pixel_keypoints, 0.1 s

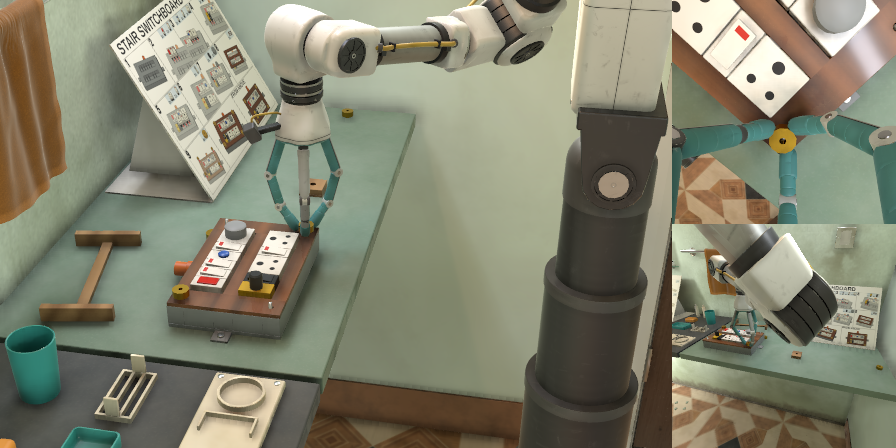R -46 1 1477, 1 87 50, -5 -49 87, 16, tips 0 -15 198, 13 3 199, -11 11 199. Base. Camera 779, -1 -87 -49

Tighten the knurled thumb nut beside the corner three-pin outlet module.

R467390500470504504468493496t500499500i500501500m499500500 B500500500
